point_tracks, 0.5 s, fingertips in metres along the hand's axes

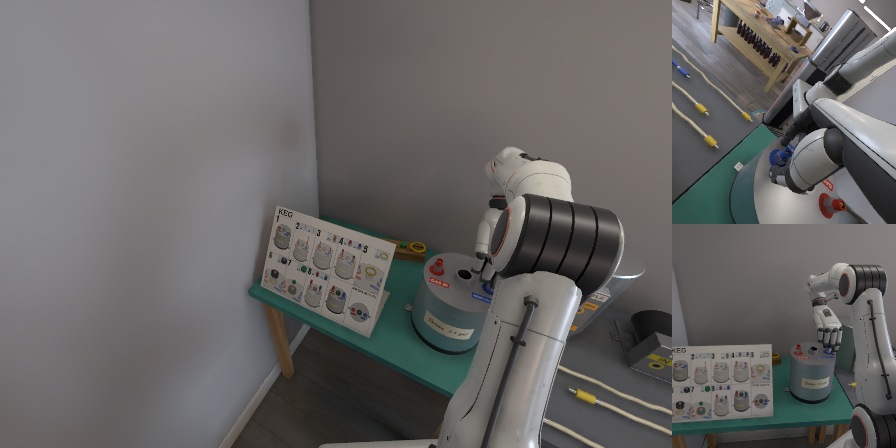R 412 154 695, 3 80 60, -25 59 -77, 25, tips 21 34 177, 22 99 178, 9 61 103, -14 57 93, -31 57 83. Base. Camera 787, 0 -79 -61
0: (511.4, 248.0, 0.623)
1: (492.9, 276.2, 0.713)
2: (496.4, 289.4, 0.678)
3 thumb: (0.021, 0.034, 0.177)
4 index: (0.022, 0.099, 0.178)
5 middle: (0.009, 0.061, 0.103)
6 ring: (-0.014, 0.057, 0.093)
7 little: (-0.031, 0.057, 0.083)
base: (0.000, 0.000, 0.000)

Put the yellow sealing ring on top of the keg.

0: (511.5, 248.1, 0.620)
1: (486.1, 276.4, 0.710)
2: (503.2, 286.9, 0.681)
5 middle: (0.009, 0.062, 0.105)
6 ring: (-0.014, 0.057, 0.094)
7 little: (-0.030, 0.056, 0.085)
